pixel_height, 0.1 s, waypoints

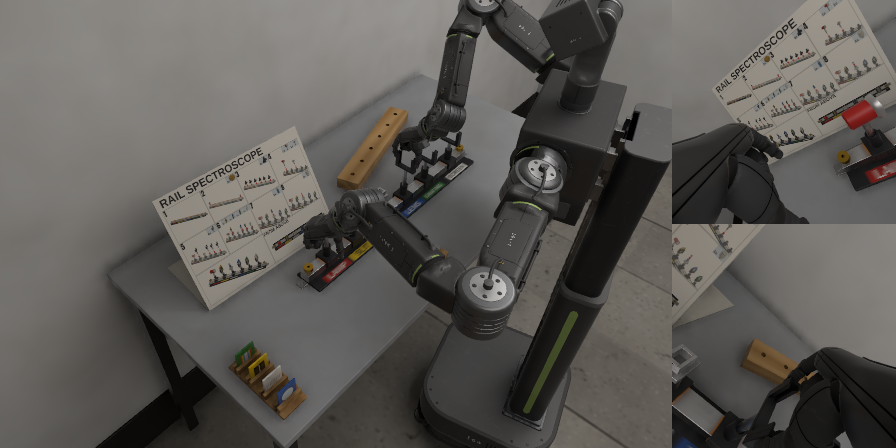R 185 949 1197, 0 100 0, -73 0 68, 39, tips 13 5 105, 12 74 105, 6 37 53, -9 35 47, -18 35 43. L -34 904 832, -1 100 0, 89 0 -46, 51, tips 13 4 105, 13 -83 106, 5 -37 62, -8 -33 56, -18 -33 50. Base. Camera 1113, 0 71 71, 100 1 0

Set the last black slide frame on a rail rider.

R405161156500499501486t500515499i501485499m500500500r501499501l500500500 L322246210500500500501t500500500i500500500m500500500l500500500 B500500500
